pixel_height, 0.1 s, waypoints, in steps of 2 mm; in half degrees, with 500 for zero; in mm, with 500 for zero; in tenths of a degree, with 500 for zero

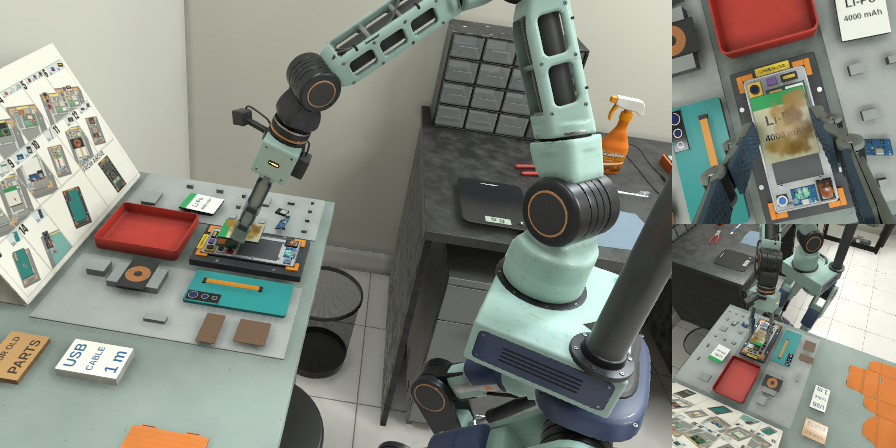R -96 550 825, -34 94 4, 12 0 99, 56. Base. Camera 1444, 6 55 83, 99 -11 0

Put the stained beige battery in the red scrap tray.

R216212449500500501494 B500500500
